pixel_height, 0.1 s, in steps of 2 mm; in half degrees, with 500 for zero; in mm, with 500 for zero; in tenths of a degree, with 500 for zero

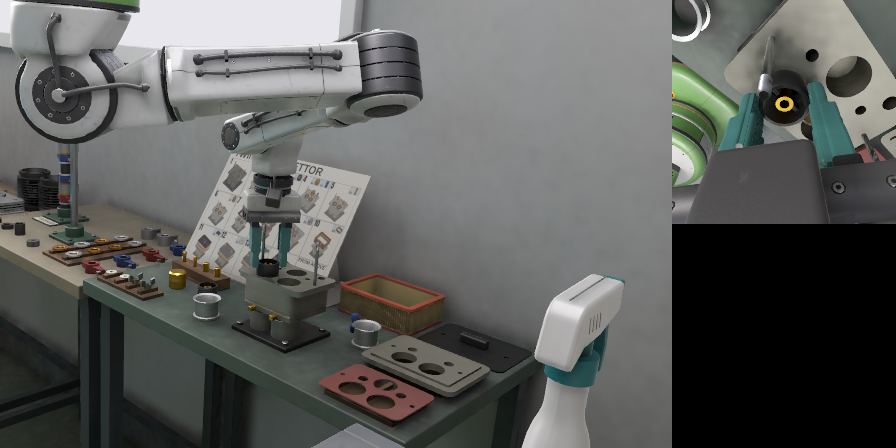R -90 368 1179, 0 100 0, 96 0 29, 39. Base. Camera 1306, 2 24 97, 100 -8 0

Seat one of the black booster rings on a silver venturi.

R267261466500500500490 B500500500
